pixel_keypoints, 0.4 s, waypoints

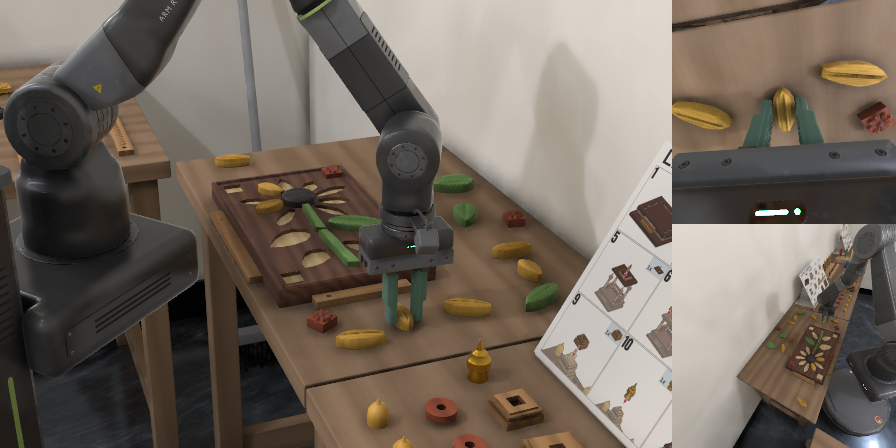R 88 113 1278, 0 90 44, -96 12 -26, 24. Camera 679, 0 -90 -44

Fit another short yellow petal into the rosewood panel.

R567436489578560490550568490
